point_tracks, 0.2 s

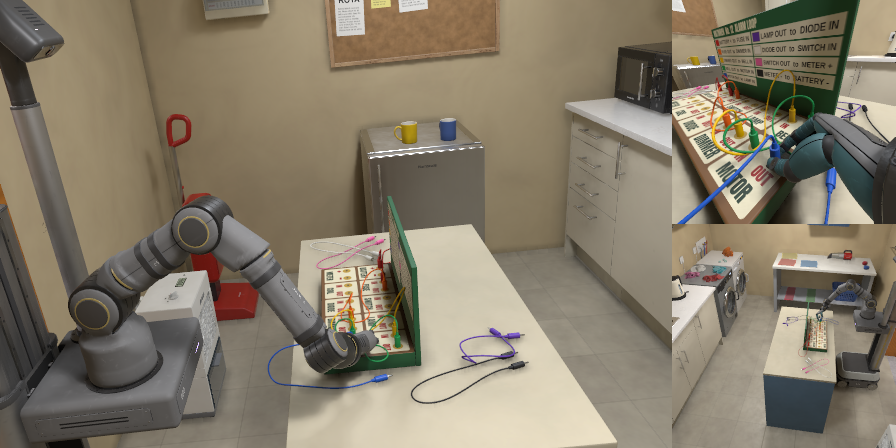R 42 266 1233, -18 40 90, 92 -25 29, 1, tips 16 29 104, 14 49 106, 6 38 53. Base. Camera 756, -9 -92 -37
0: (367.0, 333.8, 1.125)
1: (349.9, 348.2, 1.230)
2: (359.0, 345.1, 1.236)
3: (0.016, 0.029, 0.104)
4: (0.014, 0.049, 0.106)
5: (0.006, 0.038, 0.053)
base: (0.000, 0.000, 0.000)

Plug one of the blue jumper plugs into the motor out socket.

0: (366.7, 336.8, 1.129)
1: (349.7, 351.2, 1.233)
2: (358.2, 348.3, 1.239)
3: (0.014, 0.045, 0.098)
4: (0.016, 0.030, 0.098)
